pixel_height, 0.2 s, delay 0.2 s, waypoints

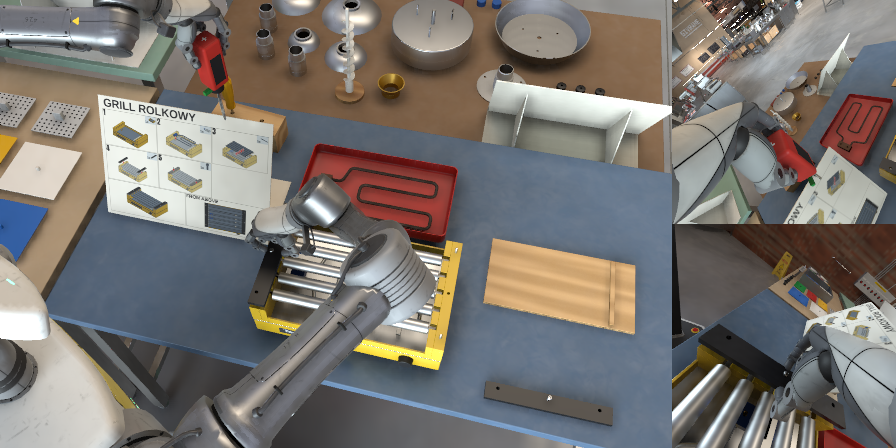R -177 1145 675, -2 100 -1, -97 -1 26, 17, tips 16 28 122, 18 73 123, 7 48 68, -11 47 60. L -272 802 903, 0 100 0, -66 0 -75, 36, tips 14 -24 134, 26 -75 135, 7 -76 135, -11 -47 60. Base. Camera 1280, -3 84 54, 100 4 0

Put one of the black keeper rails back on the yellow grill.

R274252131500500500485t500512497i502488496m500500500r500499500 L207053480500499500485t506463487i497518495m499519493r500501500 B500501500
